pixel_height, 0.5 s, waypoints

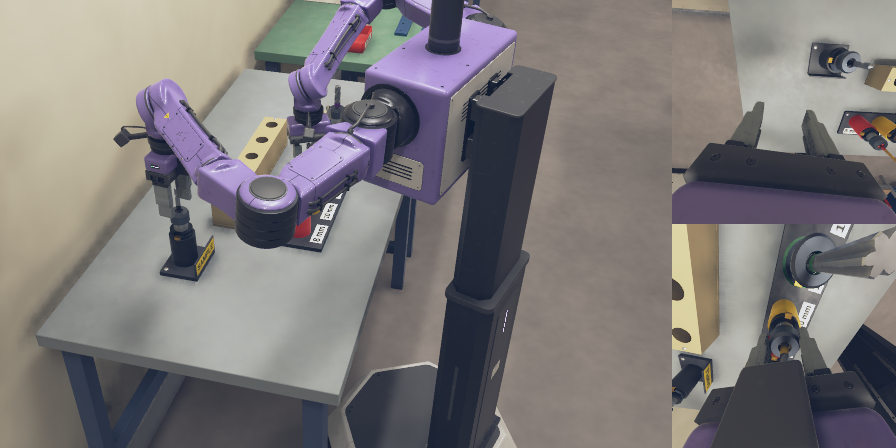R -51 983 1563, 0 100 1, 97 0 23, 42. L -298 853 1213, 0 100 0, 36 0 93, 55. Base. Camera 1125, 1 60 80, 100 -1 0

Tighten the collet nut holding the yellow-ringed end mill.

R308163142500500500512 L174201273 B500500501
